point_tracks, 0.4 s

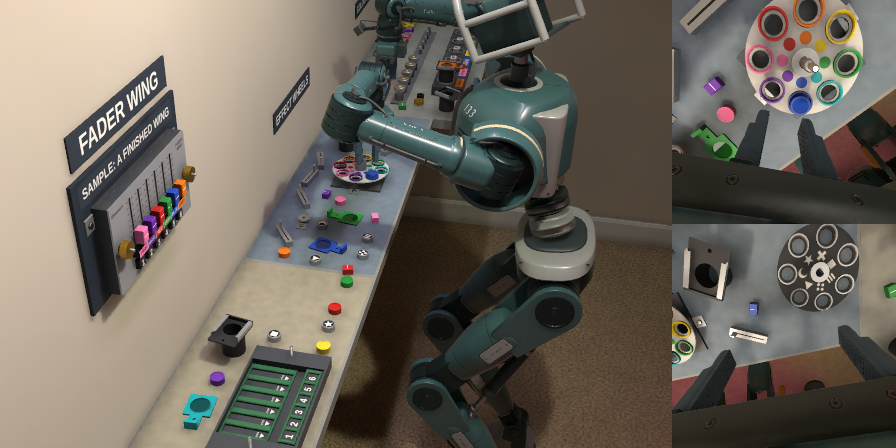R 136 -371 2247, 0 85 52, 25 -51 82, 110. L 73 -159 2034, -2 83 55, 94 -17 30, 32. Base. Camera 1885, 0 -85 -53
0: (388.2, 37.8, 2.185)
1: (381.6, 91.2, 2.194)
2: (391.7, 72.9, 2.301)
10: (368.0, 110.8, 1.968)
11: (375.8, 154.8, 2.042)
12: (355.4, 158.0, 2.027)
base: (0.000, 0.000, 0.000)

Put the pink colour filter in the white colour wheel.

0: (388.1, 37.8, 2.185)
1: (381.6, 91.2, 2.194)
2: (391.7, 72.9, 2.301)
10: (351.1, 116.2, 1.937)
11: (358.7, 159.9, 2.014)
12: (341.0, 166.0, 1.987)
